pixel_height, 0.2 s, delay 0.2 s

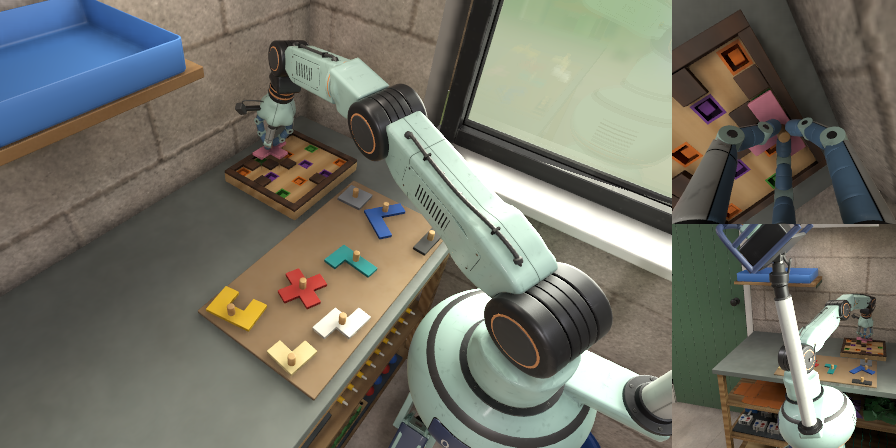R -127 665 988, -23 96 16, 12 -14 98, 9, tips 0 -12 146, 9 5 145, -12 7 146. Base. Camera 737, 5 69 72, 100 -7 0

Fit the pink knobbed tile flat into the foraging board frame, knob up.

R268141070500500500491t499510495i490494494m513490492 B500500500
